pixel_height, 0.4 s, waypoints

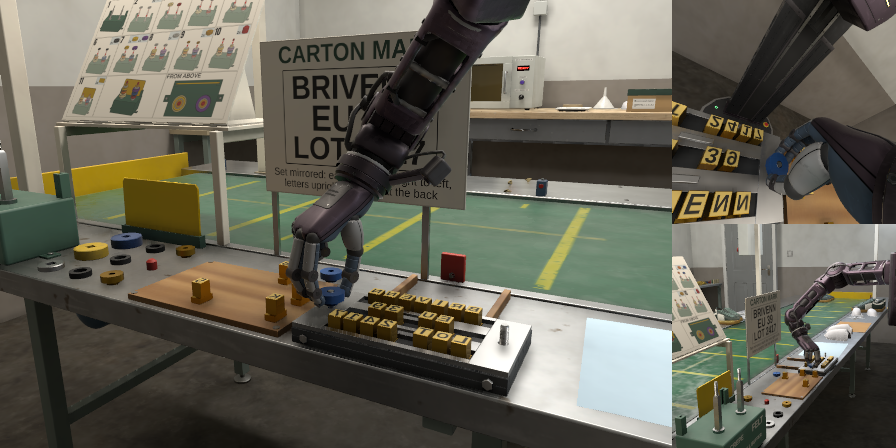R -10 210 544, 0 100 0, -84 0 -54, 22, tips 14 21 104, 20 56 106, 5 55 104, -9 36 47, -18 36 42. Base. Camera 242, 0 24 97, 100 1 0

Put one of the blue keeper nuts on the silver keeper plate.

R330289032500596500485t502512497i500493498m500497499r500499500l500500500
